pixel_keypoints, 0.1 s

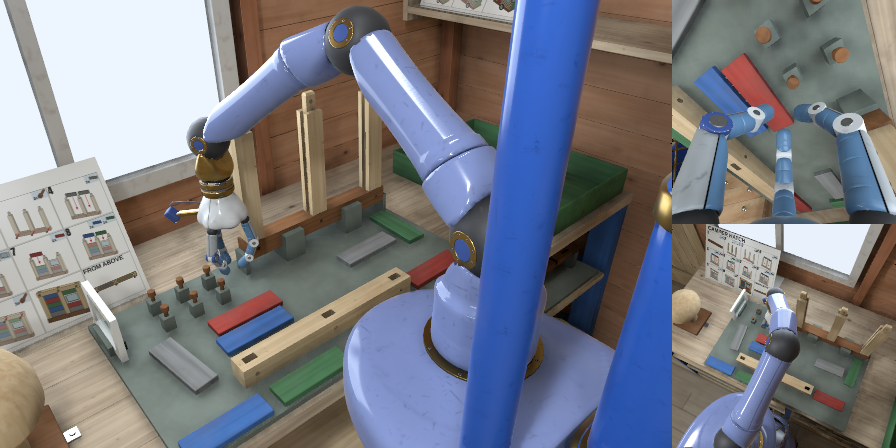R -203 74 1091, 7 88 47, 39 -45 80, 24, tips 0 -20 147, 17 10 146, -17 10 146. Base. Camera 1519, -3 -85 -53

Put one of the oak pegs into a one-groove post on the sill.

R372471524373560523390543523t500500500i501501500m499500500 B500500500
